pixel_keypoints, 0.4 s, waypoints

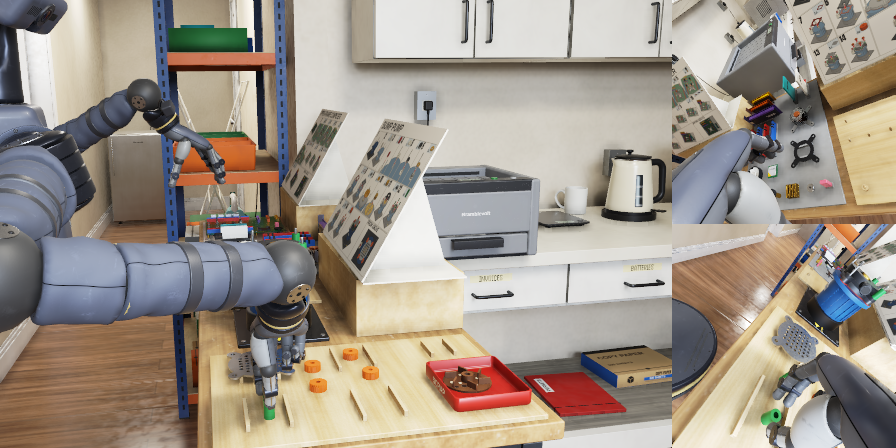R -91 226 898, 1 98 20, -19 -20 96, 24, tips 15 28 125, 24 66 126, 7 66 125, -10 40 66, -22 39 59. L -319 -99 1526, 1 98 20, -85 12 -52, 96, tips 15 12 123, 21 -106 124, 4 -106 125, -13 -107 122, -28 -104 102. Base. Camera 446, -1 -98 -20

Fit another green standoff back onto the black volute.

R429634502434766512432753493t500510499i500490500m500492500r500500500l500500500 L359356500 B500500500
